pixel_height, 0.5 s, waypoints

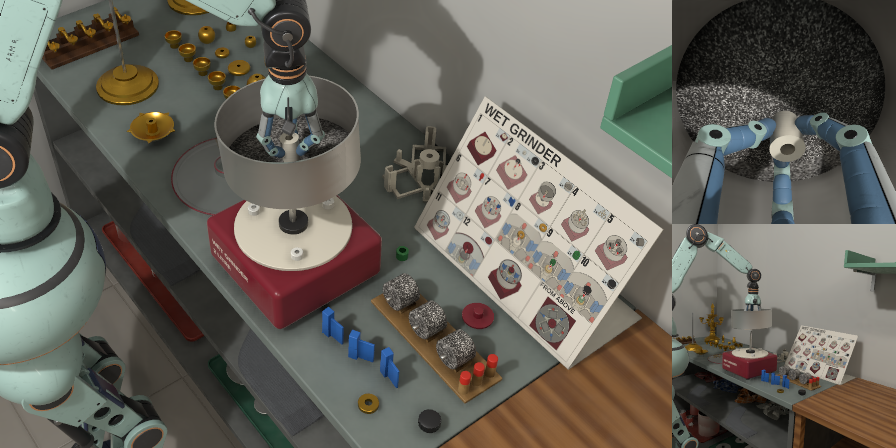R -76 1049 1176, 0 100 0, -89 0 46, 23, tips 0 -17 145, 18 10 146, -19 8 146. Base. Camera 1365, 0 73 69, 100 0 0

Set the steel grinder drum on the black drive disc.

R290147311499501501514t500535473i456475455m546477454 B500500500
